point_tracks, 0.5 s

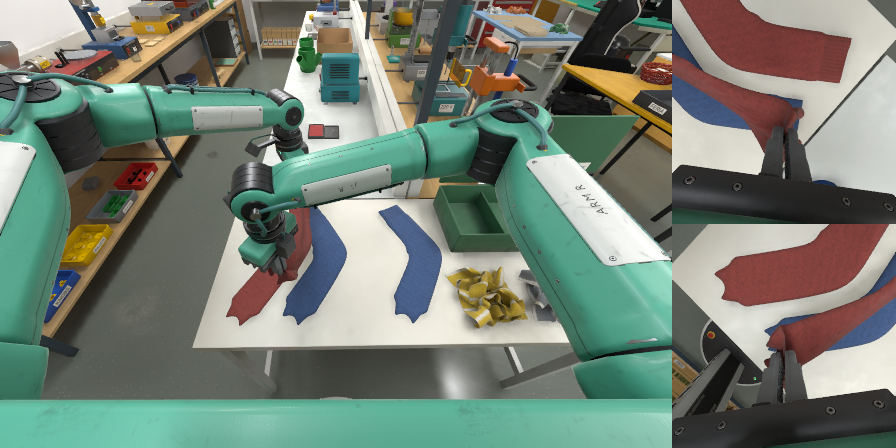R -120 90 543, 0 66 75, 45 -67 58, 4. L -116 -115 723, 0 65 76, -44 -68 59, 4. Base. Head 0 49. Camera 632, 0 -66 -75
0: (266.8, 229.4, 0.453)
1: (275.0, 270.1, 0.536)
2: (281.6, 261.3, 0.550)
10: (288.0, 144.4, 0.632)
11: (292.4, 179.7, 0.730)
12: (295.3, 184.6, 0.716)
base: (0.000, 0.000, 0.000)
head: (-0.001, 0.849)

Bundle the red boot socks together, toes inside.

0: (250.9, 230.8, 0.453)
1: (260.9, 271.5, 0.536)
2: (268.5, 261.9, 0.552)
10: (276.8, 144.9, 0.633)
11: (282.5, 179.9, 0.731)
12: (285.4, 185.3, 0.716)
